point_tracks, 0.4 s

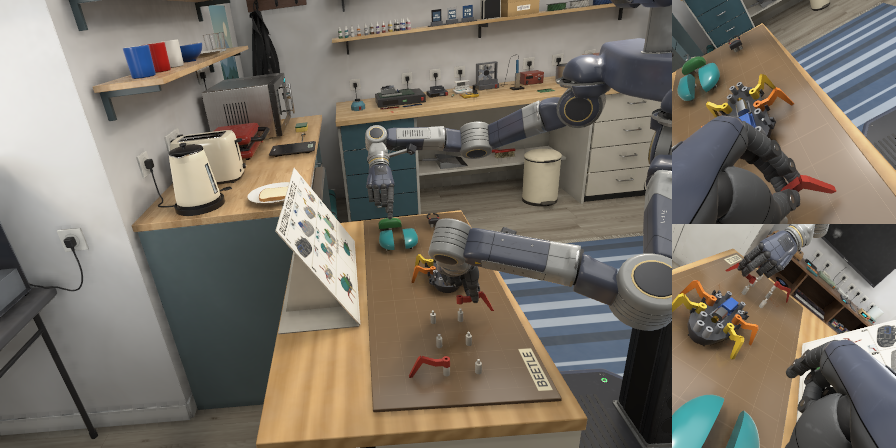R 153 -35 1314, 11 98 18, -6 19 -98, 62, tips 15 -6 124, 15 99 125, 6 44 74, -10 40 66, -22 39 59. L 300 154 989, 37 85 38, -6 43 -90, 0, tips 15 -39 124, 24 -53 125, 6 -54 126, -10 -41 57, -22 -41 52. Base. Camera 1480, -12 -90 -42
0: (384.3, 169.4, 1.293)
1: (387.2, 208.7, 1.354)
2: (388.7, 213.2, 1.274)
3: (0.015, -0.006, 0.124)
4: (0.015, 0.099, 0.125)
5: (0.006, 0.044, 0.074)
6: (-0.010, 0.040, 0.066)
7: (-0.022, 0.039, 0.059)
10: (458.4, 248.2, 0.943)
11: (473.9, 296.4, 0.980)
12: (471.9, 291.1, 0.998)
13: (0.015, -0.039, 0.124)
14: (0.024, -0.053, 0.125)
15: (0.006, -0.054, 0.126)
16: (-0.010, -0.041, 0.057)
17: (-0.022, -0.041, 0.052)
base: (0.000, 0.000, 0.000)

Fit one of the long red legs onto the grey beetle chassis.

0: (384.2, 169.3, 1.293)
1: (387.2, 208.6, 1.355)
2: (388.6, 213.2, 1.274)
7: (-0.021, 0.039, 0.059)
10: (457.0, 232.3, 0.988)
11: (471.5, 280.0, 1.022)
12: (471.8, 275.0, 1.039)
13: (0.023, -0.085, 0.092)
14: (0.018, -0.029, 0.112)
15: (0.004, -0.028, 0.108)
16: (-0.010, -0.042, 0.056)
17: (-0.021, -0.041, 0.051)
